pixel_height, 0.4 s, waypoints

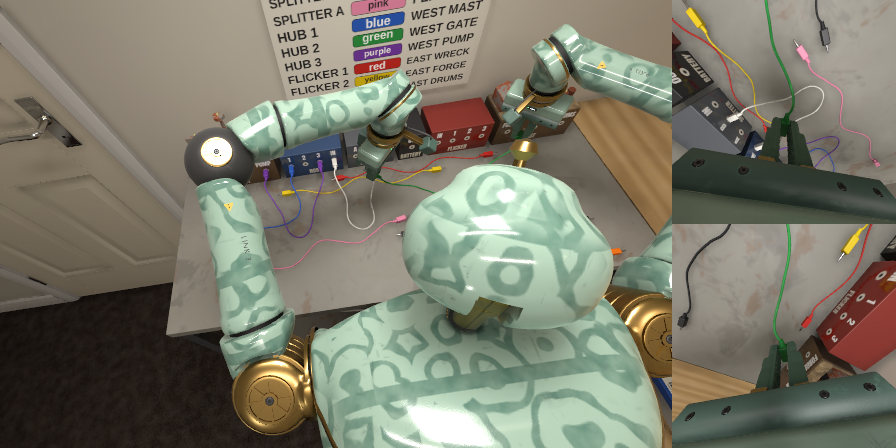R 365 566 547, 11 99 13, -78 0 62, 11. L 30 566 464, -14 99 10, -56 1 -83, 11. Base. Camera 692, -8 86 51, 100 9 0

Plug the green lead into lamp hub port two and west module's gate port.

R477135145500452500489 L341166145499552500489
